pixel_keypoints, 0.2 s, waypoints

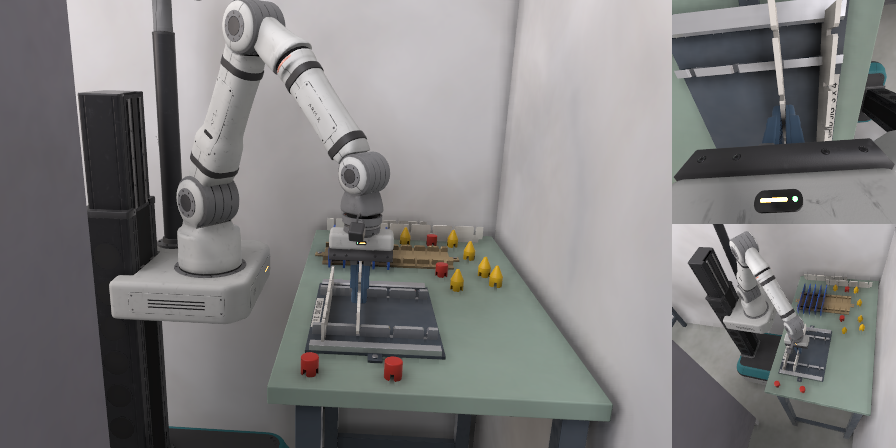R 42 129 1029, -3 96 26, -100 -4 5, 4. Camera 458, 2 -96 -27

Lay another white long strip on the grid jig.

R524518503527612504516612504
